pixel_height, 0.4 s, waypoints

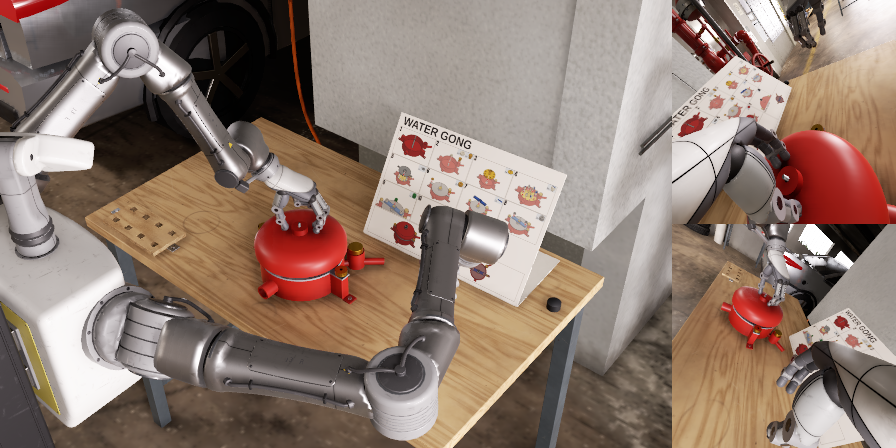R 160 1096 1177, -1 100 0, -33 0 94, 46, tips 13 20 134, 26 82 135, 7 82 135, -11 43 71. L -118 1136 1436, 0 100 2, -100 0 3, 52, tips 13 -17 134, 26 -86 135, 7 -84 135, -11 -44 67. Base. Camera 1273, -2 62 78, 100 3 0

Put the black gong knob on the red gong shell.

R449288174500506500499t500500500i500500500m500500499r500500500 L298220147500500500497t500500500i500503500m500500500r500500504 B500500500
